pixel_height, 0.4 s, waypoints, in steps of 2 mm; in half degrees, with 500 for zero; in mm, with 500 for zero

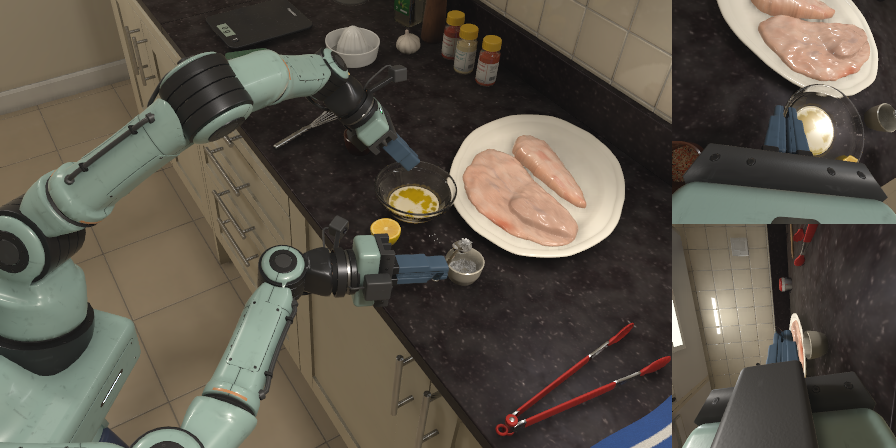R 145 722 639, 99 9 14, -7 98 -17, 1. L 127 751 919, 67 74 -5, 11 -16 -98, 5. Camera 1722, 0 70 71, 100 0 0

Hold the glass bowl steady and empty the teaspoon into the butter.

R396188518449488503499 L408158485500500500495
